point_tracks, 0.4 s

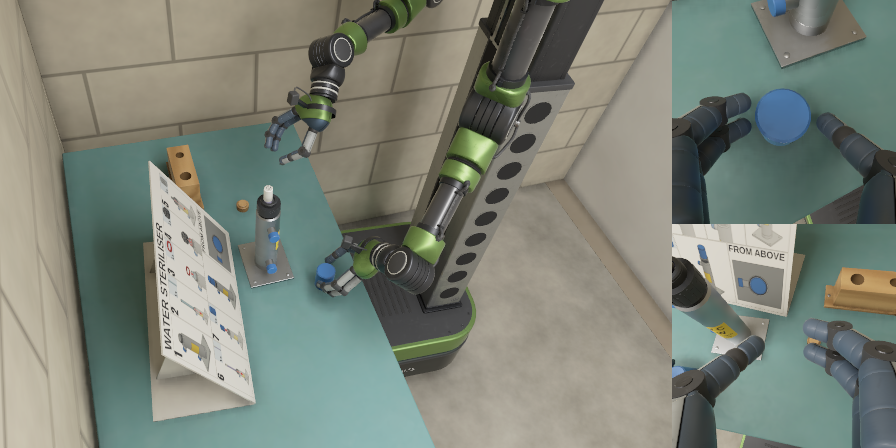R -122 -157 1334, -67 69 25, -54 -70 48, 31, tips 0 -25 145, 12 24 147, -12 24 147. L -17 108 1368, -76 32 57, 14 -77 63, 54, tips 0 36 145, 12 -35 147, -12 -35 147. Camera 1174, 12 -62 -78
0: (315.2, 108.6, 1.303)
1: (284.1, 157.6, 1.321)
2: (272.3, 142.3, 1.346)
3: (0.000, -0.025, 0.145)
4: (0.012, 0.024, 0.147)
5: (-0.012, 0.024, 0.147)
10: (370.2, 256.0, 1.300)
11: (329.7, 258.3, 1.391)
12: (324.7, 285.8, 1.345)
13: (0.000, 0.036, 0.145)
14: (0.012, -0.035, 0.147)
15: (-0.012, -0.035, 0.147)

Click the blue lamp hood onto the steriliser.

0: (315.2, 108.6, 1.328)
1: (283.9, 156.1, 1.348)
2: (272.9, 140.9, 1.373)
3: (0.000, -0.024, 0.145)
4: (0.012, 0.024, 0.146)
10: (370.1, 256.1, 1.300)
11: (329.7, 258.4, 1.391)
12: (324.6, 285.9, 1.345)
13: (0.000, 0.037, 0.145)
